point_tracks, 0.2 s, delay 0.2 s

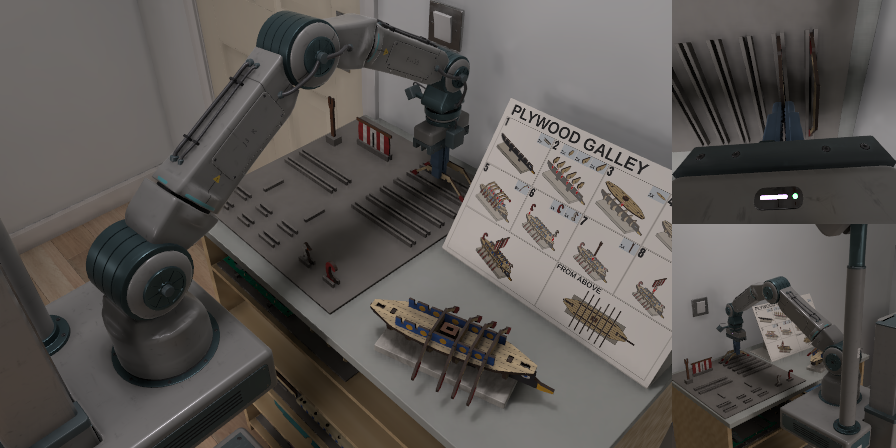R 210 -110 1319, 5 76 65, 76 -45 47, 3. Base. Camera 840, -5 -76 -65
0: (441.2, 118.4, 1.241)
1: (434.1, 171.6, 1.313)
2: (441.9, 166.9, 1.324)
base: (0.000, 0.000, 0.000)

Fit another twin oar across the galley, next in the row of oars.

0: (441.2, 107.9, 1.225)
1: (434.6, 162.1, 1.298)
2: (441.4, 158.0, 1.307)
